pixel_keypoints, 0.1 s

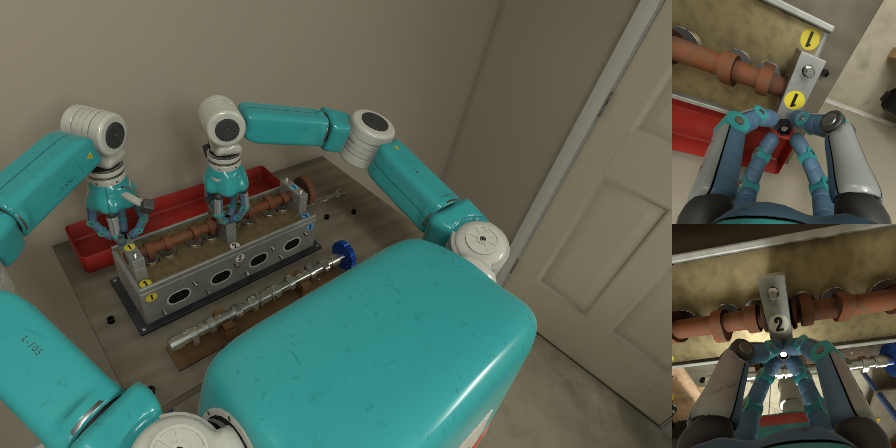R -221 -16 864, -12 76 64, 97 23 -9, 7, tips 0 -10 123, 10 0 123, 0 10 122, -11 0 122. L -400 17 789, -13 76 64, 28 65 -71, 20, tips 0 17 123, 17 0 123, 0 -17 123, -17 0 123. Base. Camera 732, 12 -76 -64

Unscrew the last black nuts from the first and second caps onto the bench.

R389413499388484499396488500t500502499i496500498m500496498r504500498 L273434501287521506288505496t500495500i496500500m500504500r504500500 B500500500
